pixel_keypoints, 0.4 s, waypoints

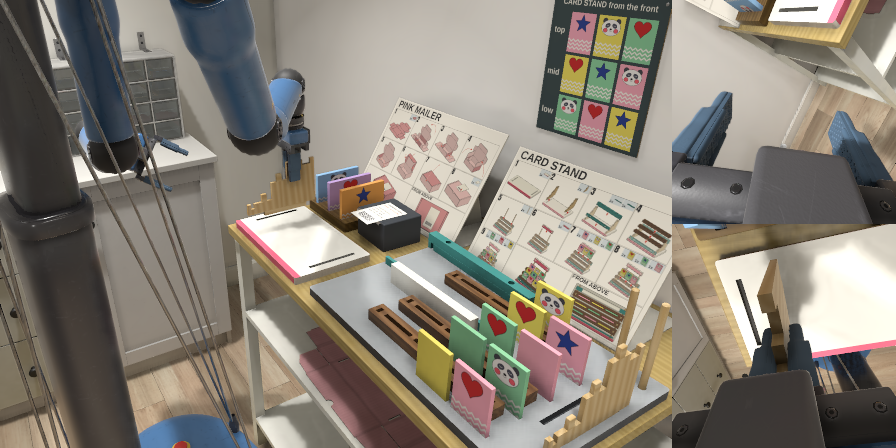R -108 -123 1426, 1 90 44, 52 37 -77, 12. L -423 -142 1508, 86 39 31, -37 92 -13, 94. Base. Camera 666, -1 -90 -44

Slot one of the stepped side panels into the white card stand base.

R446363540446428537450431542 L296389500 B500500500
